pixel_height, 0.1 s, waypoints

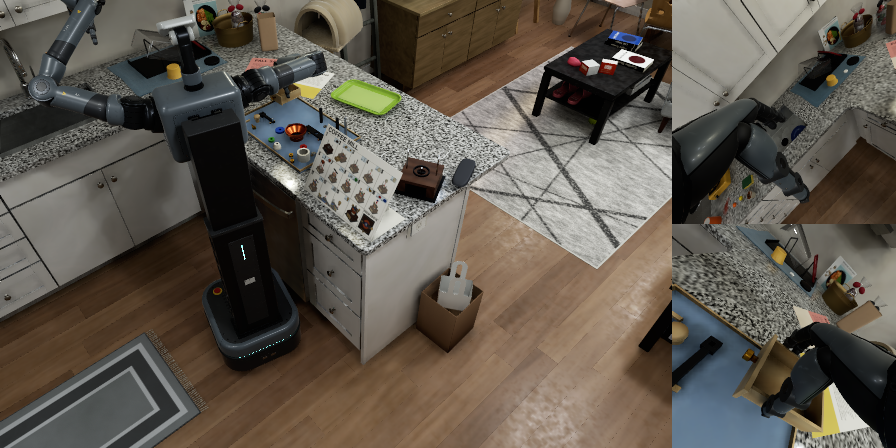R -305 1389 2294, 0 100 1, -66 -1 75, 83, tips 17 -4 124, 28 95 125, 6 95 124, -17 95 121. L -966 911 1939, 0 100 0, 45 0 -89, 96, tips 17 13 122, 29 -106 123, 6 -107 125, -18 -107 121. Base. Camera 1494, -2 71 70, 100 2 0

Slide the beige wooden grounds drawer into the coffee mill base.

R278070218499500500485t501525501i499485501m500492500r500496501 L091034583 B500500500
